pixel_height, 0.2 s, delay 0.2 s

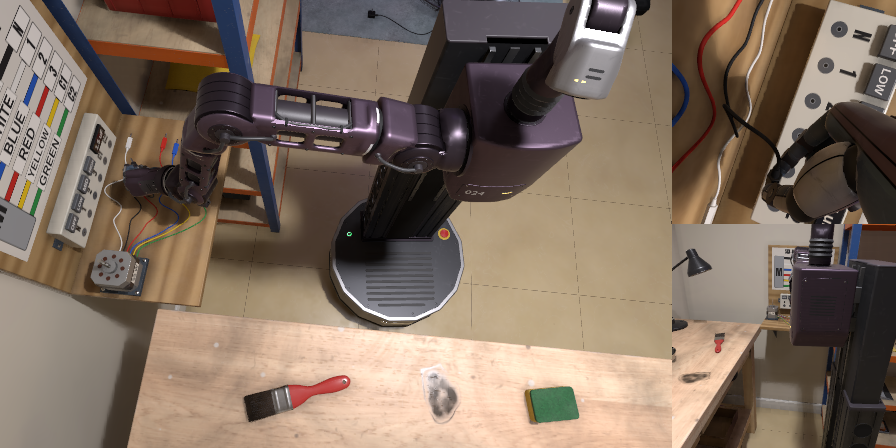R -389 927 436, -47 48 74, -84 0 -54, 1, tips 13 31 104, 13 51 105, 5 37 56, -8 35 50, -18 34 45. Base. Camera 998, 5 94 33, 100 -6 0

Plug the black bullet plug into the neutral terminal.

R128195081499452501499t500507498i501493498m500500498r500501498l500501499
